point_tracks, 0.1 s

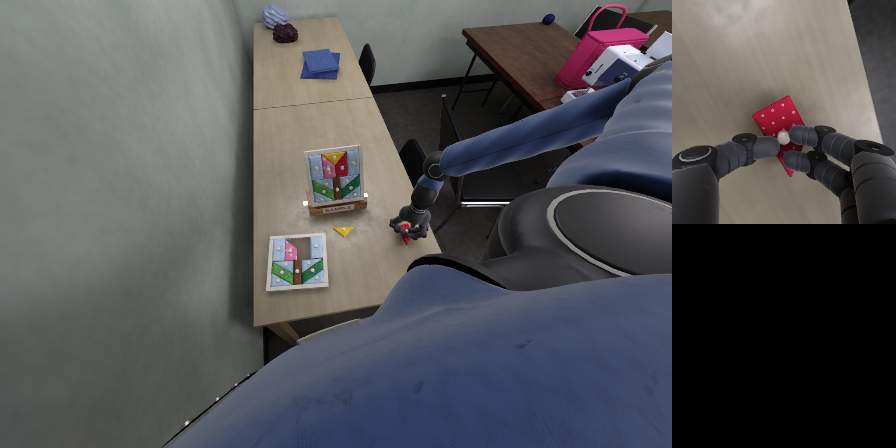R 289 38 1031, 0 53 85, 96 23 -15, 6, tips 0 -16 159, 15 14 160, -15 10 160. Base. Head -30 58. Camera 929, 0 -53 -85
0: (412.8, 216.2, 0.929)
1: (402.0, 231.5, 1.033)
2: (408.2, 233.0, 1.029)
3: (0.000, -0.016, 0.159)
4: (0.015, 0.014, 0.160)
5: (-0.015, 0.010, 0.160)
base: (0.000, 0.000, 0.000)
head: (-0.524, 1.008)

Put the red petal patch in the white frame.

0: (407.9, 213.4, 0.906)
1: (398.0, 229.1, 1.010)
2: (403.5, 231.0, 1.006)
3: (0.000, -0.015, 0.158)
4: (0.015, 0.011, 0.159)
5: (-0.015, 0.009, 0.160)
base: (0.000, 0.000, 0.001)
